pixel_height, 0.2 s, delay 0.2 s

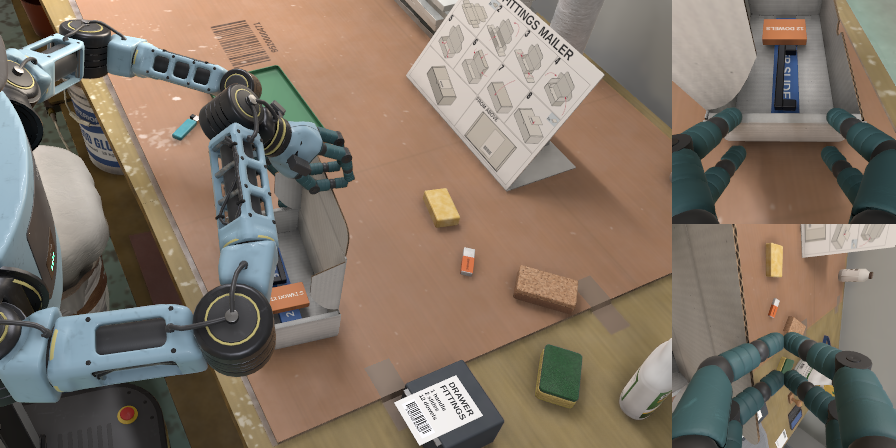R 71 786 808, 73 64 23, 61 -77 19, 0, tips 18 -7 130, 19 6 130, -19 6 130, -19 -7 130. L -58 996 919, 23 67 -71, -95 0 -30, 67, tips 19 42 131, 19 -42 131, -19 -42 131, -19 42 131. Base. Camera 1061, 6 75 66, 100 -8 0

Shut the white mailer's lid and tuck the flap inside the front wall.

R316184250500500500500t500511494i500482490m500482490r500517491 L261208057500500501501t500500500i500500500r500500500 B500500500
